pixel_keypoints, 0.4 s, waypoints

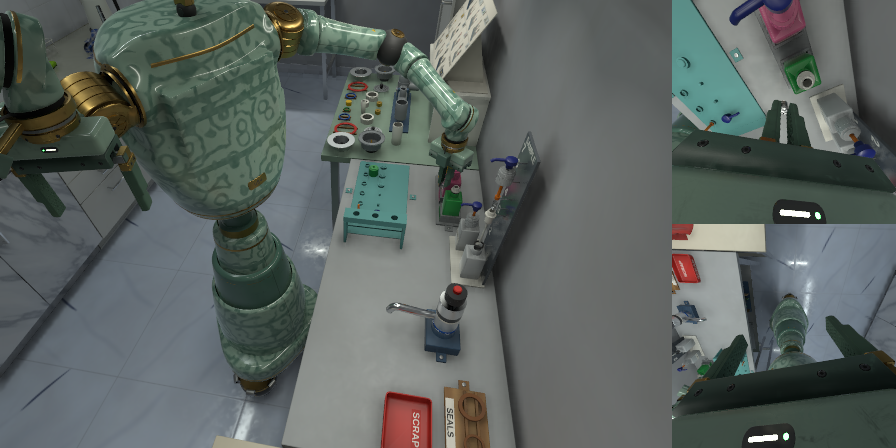R -328 -29 531, 2 69 72, -100 7 -4, 110. L 319 -128 1123, 2 69 72, 67 53 -52, 10. Base. Camera 880, -1 -69 -72

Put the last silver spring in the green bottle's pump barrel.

R217356500 L631377499625432500618427496 B500500500
